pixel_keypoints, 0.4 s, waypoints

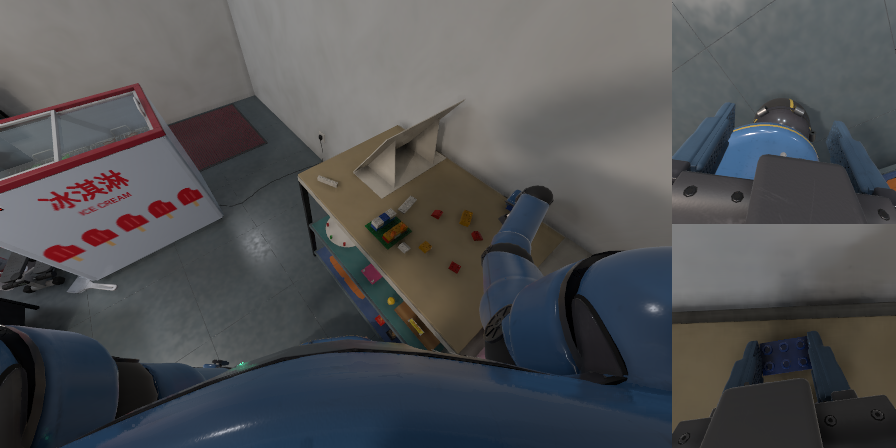R 713 -71 882, 46 4 89, 70 60 -39, 46. L -459 615 889, 0 55 84, 6 -84 54, 94. Base. Camera 1582, 0 -54 -84

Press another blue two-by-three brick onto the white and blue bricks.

R696451427674451438689462445 L369731500389704500379756500 B500500500
